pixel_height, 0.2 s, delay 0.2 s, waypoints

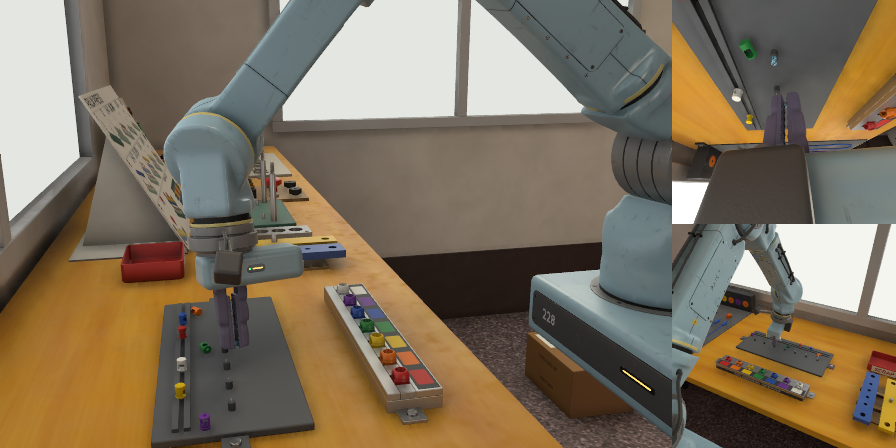R -109 278 641, 7 99 -14, 91 0 41, 4. Base. Camera 321, 0 24 97, 100 1 0

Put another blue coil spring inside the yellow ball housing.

R347310058500500500496 B500500500
